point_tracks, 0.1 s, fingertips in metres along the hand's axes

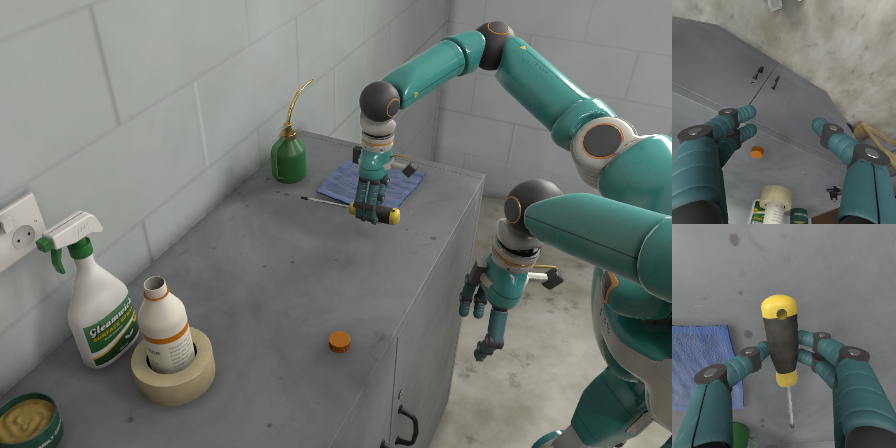R 74 -26 1242, -2 82 58, -43 52 -74, 25, tips 0 -22 145, 12 20 146, -12 19 146. L 207 155 914, -16 74 65, 0 66 -75, 61, tips 0 40 146, 12 -38 147, -12 -39 147. Camera 796, -1 -80 -60
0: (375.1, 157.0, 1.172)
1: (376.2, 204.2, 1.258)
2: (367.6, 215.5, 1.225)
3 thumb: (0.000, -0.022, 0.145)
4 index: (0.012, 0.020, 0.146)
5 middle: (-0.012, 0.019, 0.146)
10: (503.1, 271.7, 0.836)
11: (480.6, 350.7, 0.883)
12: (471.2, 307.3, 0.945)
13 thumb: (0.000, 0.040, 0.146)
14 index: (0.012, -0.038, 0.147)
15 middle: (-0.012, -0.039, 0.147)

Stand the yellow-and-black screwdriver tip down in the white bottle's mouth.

0: (373.4, 151.6, 1.140)
1: (368.6, 201.2, 1.223)
2: (364.6, 209.3, 1.199)
3 thumb: (0.000, 0.006, 0.131)
4 index: (0.012, -0.003, 0.137)
5 middle: (-0.012, -0.002, 0.138)
10: (503.0, 271.8, 0.836)
11: (480.5, 350.9, 0.884)
12: (471.2, 307.4, 0.945)
14 index: (0.012, -0.039, 0.146)
